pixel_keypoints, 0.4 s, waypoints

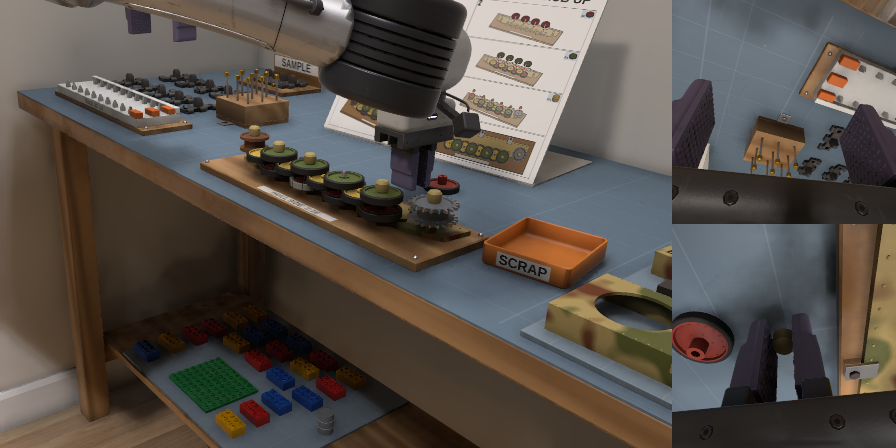R 99 -62 965, -5 93 37, -76 20 -62, 15. L -266 -297 1112, -4 93 37, -79 -26 56, 94. Base. Camera 323, 4 -93 -37

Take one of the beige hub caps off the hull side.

R581315508586442512561453504 L322111500302203500351215500
